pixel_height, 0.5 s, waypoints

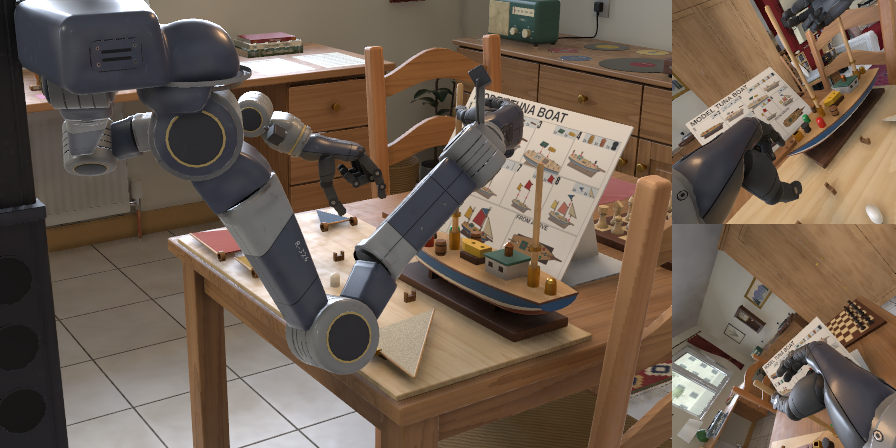R 210 326 1499, -36 0 93, 93 0 36, 23, tips 15 28 124, 23 66 125, 7 66 125, -10 40 66, -22 39 60. L 39 514 1637, 38 92 -10, -92 37 -10, 39, tips 15 -10 124, 15 -84 126, 6 -44 74, -10 -40 66, -21 -39 60. Base. Camera 651, 0 32 95, 100 1 0

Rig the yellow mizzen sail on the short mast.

R473108325498500500501t500500500i500499500m500500500r500500500l500500500 L335212113500479519489t500493500i500510500m500500500r500500500l500500499 B500500500
